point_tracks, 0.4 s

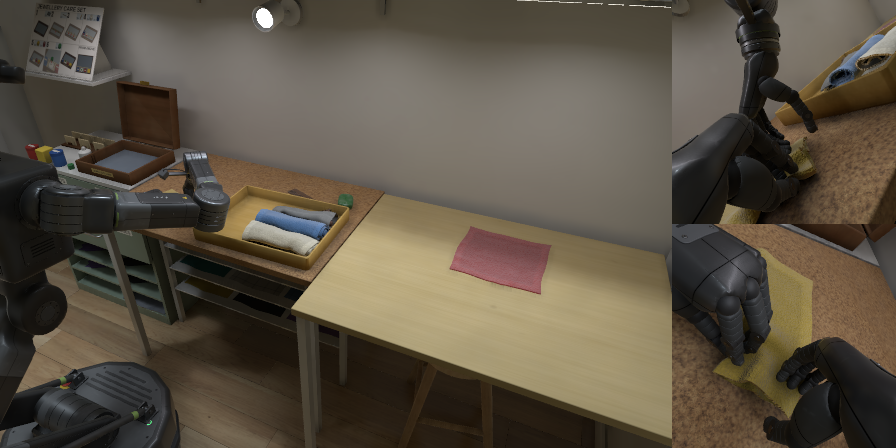R -496 -45 1615, 4 92 38, -47 -32 82, 40, tips 15 20 124, 22 75 125, 4 75 125, -12 75 122, -27 77 109. L -570 -32 1603, 55 56 62, -72 69 2, 1, tips 16 -36 125, 22 -52 126, 3 -51 127, -13 -47 122, -28 -49 109. Base. Camera 1602, -1 -84 -54
0: (187.1, 177.0, 1.569)
1: (194.8, 212.6, 1.590)
2: (191.0, 207.5, 1.639)
3: (0.015, 0.020, 0.124)
4: (0.022, 0.075, 0.125)
5: (0.004, 0.075, 0.125)
6: (-0.012, 0.075, 0.122)
7: (-0.027, 0.077, 0.109)
10: (142.4, 192.8, 1.529)
11: (168.3, 215.8, 1.603)
12: (172.6, 211.6, 1.603)
13: (0.016, -0.036, 0.125)
14: (0.022, -0.052, 0.126)
15: (0.003, -0.051, 0.127)
16: (-0.013, -0.047, 0.122)
17: (-0.028, -0.049, 0.109)
base: (0.000, 0.000, 0.000)

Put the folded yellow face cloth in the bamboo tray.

0: (187.3, 176.1, 1.565)
1: (194.8, 211.8, 1.588)
2: (191.0, 206.6, 1.636)
4: (0.021, 0.074, 0.125)
5: (0.003, 0.073, 0.125)
10: (141.1, 193.0, 1.527)
11: (167.1, 215.9, 1.601)
12: (171.3, 211.8, 1.601)
13: (0.017, -0.059, 0.117)
14: (0.020, -0.041, 0.122)
15: (0.005, -0.043, 0.123)
16: (-0.013, -0.048, 0.122)
